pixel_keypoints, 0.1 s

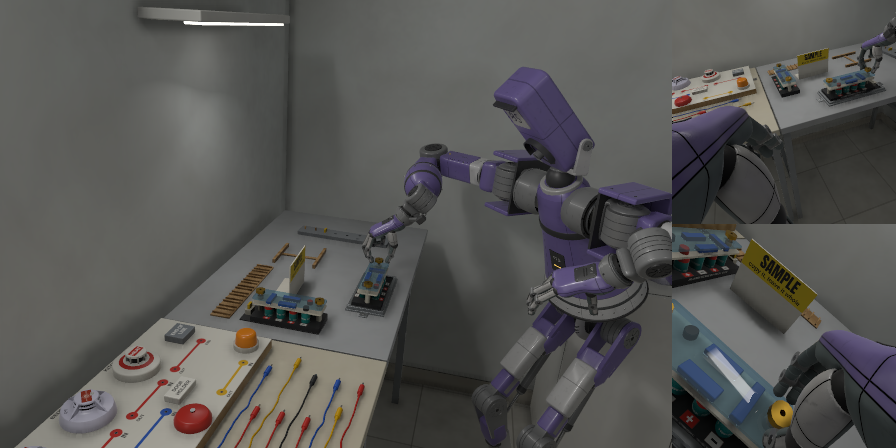R 132 104 1681, -6 93 35, -99 -9 5, 33, tips 15 24 124, 23 71 125, 6 72 125, -10 42 60. L 459 165 1125, 6 71 70, 97 14 -21, 96, tips 15 12 123, 21 -106 124, 4 -106 125, -13 -107 122. Base. Camera 1582, 5 -94 -35

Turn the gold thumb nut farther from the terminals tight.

R546494502552548508534551493t500500500i500500500m500499500r500499504 L739562500754627500694613500 B500500500
